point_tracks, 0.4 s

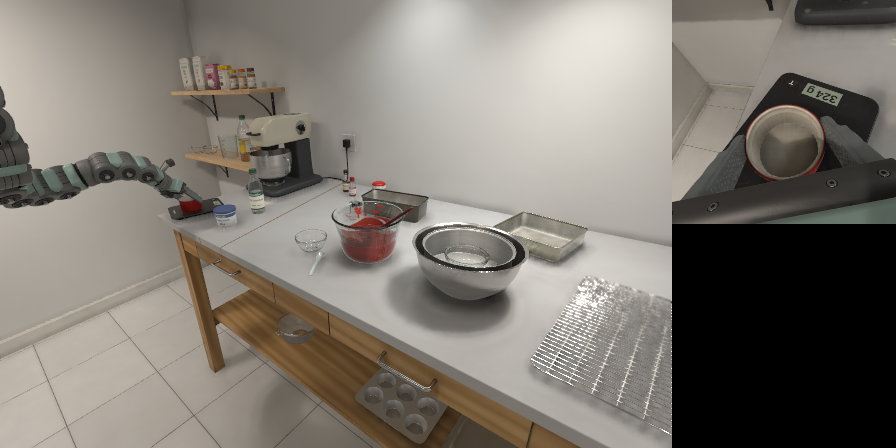R -625 -108 1463, 27 35 90, 94 8 -32, 89. Base. Camera 1391, -5 -92 -40
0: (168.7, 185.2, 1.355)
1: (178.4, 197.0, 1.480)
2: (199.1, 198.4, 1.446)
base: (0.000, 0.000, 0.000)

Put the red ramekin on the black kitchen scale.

0: (168.8, 185.3, 1.356)
1: (177.2, 197.1, 1.483)
2: (200.5, 198.8, 1.444)
